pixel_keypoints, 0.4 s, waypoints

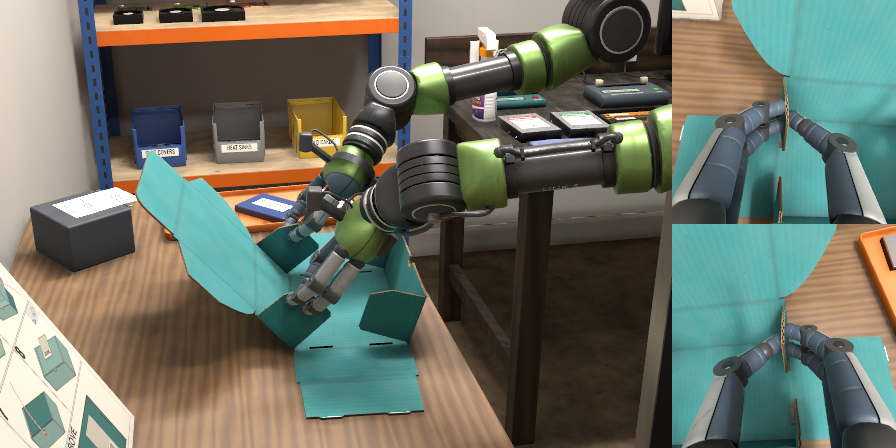R -57 12 1349, -63 74 25, -8 -38 92, 0, tips 0 -7 145, 12 8 147, -12 7 146. L -41 91 1153, -62 74 25, -8 -38 92, 0, tips 0 9 145, 12 -6 146, -12 -5 146. Base. Camera 596, -2 -92 -38

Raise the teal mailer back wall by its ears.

R546455512480532505479523505t500520489i500481491m500484493 L564546518486623510487634510t500481489i500516492m500517492 B500500500
